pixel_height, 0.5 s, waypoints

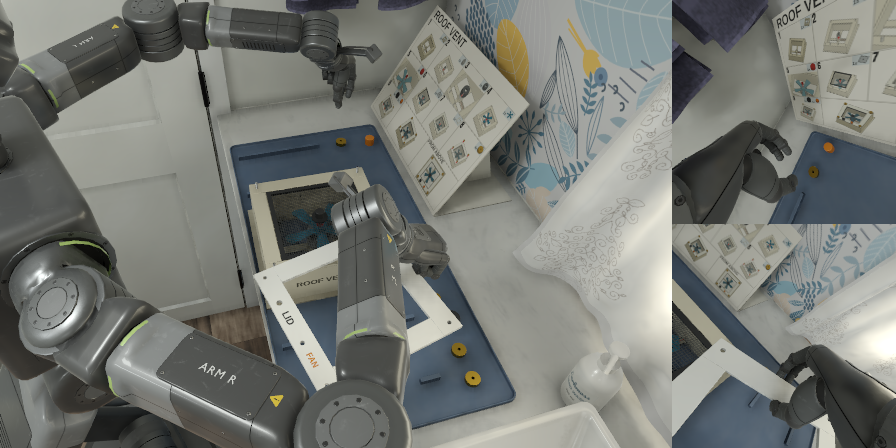R 131 679 519, 0 100 0, 88 0 48, 29, tips 15 23 124, 24 68 125, 6 68 125, -10 41 57, -21 41 52. L 25 670 1005, 0 100 0, -31 0 -95, 28, tips 15 -25 124, 24 -68 125, 6 -68 125, -10 -40 66, -22 -39 59. Base. Camera 822, 1 74 68, 100 -2 0

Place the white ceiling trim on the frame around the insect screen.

R369214144499441500485t503530489i498487496m500488496r499502498l500501499 L341096152500500500501t500501500m500500500r500500499l500500500 B500500500
